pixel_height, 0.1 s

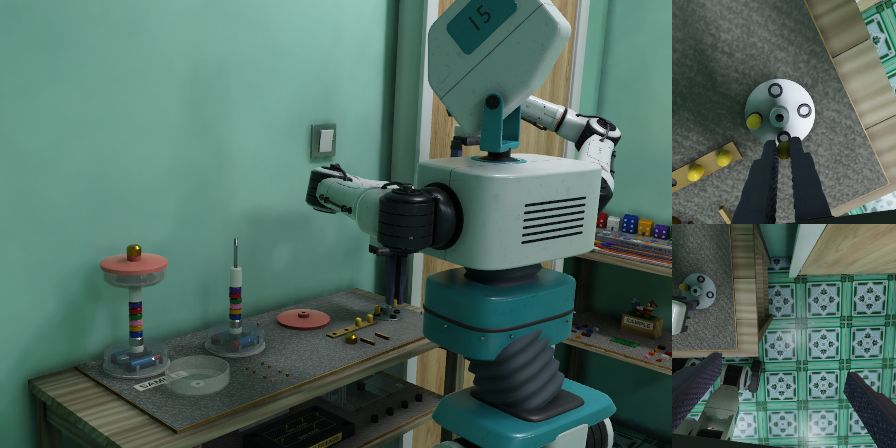R 358 305 1844, 0 100 0, 81 0 59, 128. L 161 561 1740, 0 100 -1, 90 0 44, 13. Base. Camera 621, 1 21 98, 100 -3 0

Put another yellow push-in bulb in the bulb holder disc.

R473190317500500500500 L393301054501500500487 B500500500
